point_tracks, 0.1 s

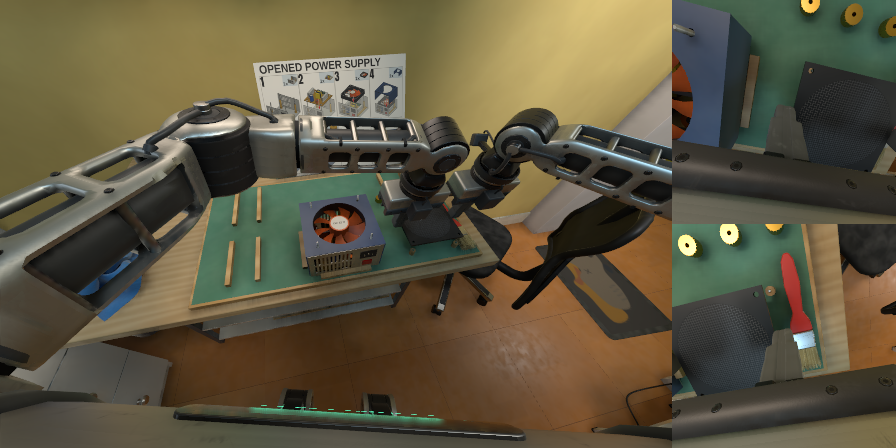R 273 -28 512, -3 49 87, 98 -16 12, 0. L 137 -7 495, -4 48 87, 98 -15 12, 0. Base. Head 3 51. Camera 457, 0 -63 -78
0: (486.6, 175.5, 0.407)
1: (450.2, 211.6, 0.511)
2: (458.3, 210.3, 0.513)
10: (416.1, 185.7, 0.390)
11: (401.3, 219.2, 0.496)
12: (392.7, 220.5, 0.494)
base: (0.000, 0.000, 0.000)
head: (0.046, 0.895)

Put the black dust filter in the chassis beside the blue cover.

0: (485.7, 160.0, 0.377)
1: (446.8, 201.7, 0.481)
2: (455.5, 200.3, 0.483)
10: (410.4, 170.1, 0.360)
11: (396.3, 209.4, 0.466)
12: (387.1, 210.8, 0.464)
head: (0.045, 0.895)
